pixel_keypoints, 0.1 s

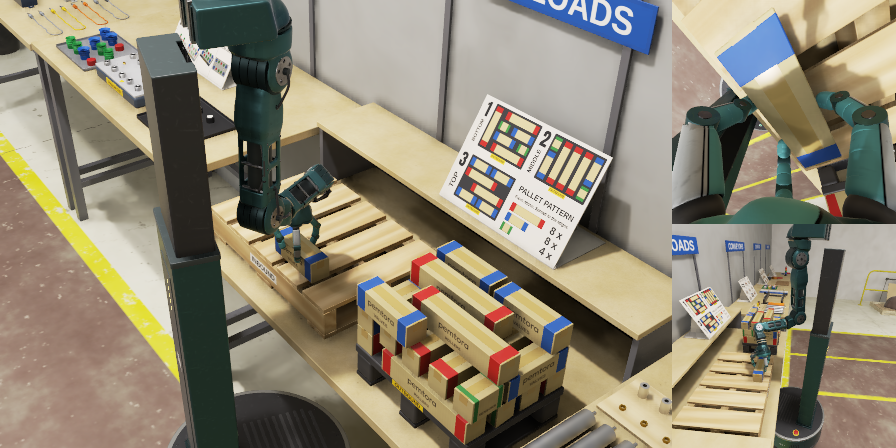R -107 64 2327, 1 83 56, 91 23 -35, 74, tips 0 -41 153, 43 25 153, -39 23 153. Base. Camera 1520, -1 -83 -56

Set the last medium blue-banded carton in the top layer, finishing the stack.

R458478500447528498472539501t500511496i477486494m520489494 B500500500
